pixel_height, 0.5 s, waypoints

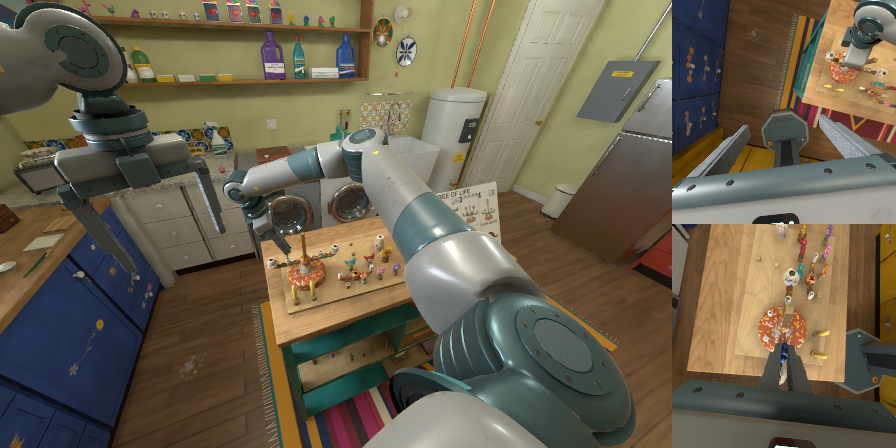R -167 513 562, 33 94 9, 31 -1 -95, 11. L -270 253 292, 0 100 0, 73 0 68, 128. Camera 682, 0 59 81, 100 0 0

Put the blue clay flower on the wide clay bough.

R285248164501500501496 L178241430
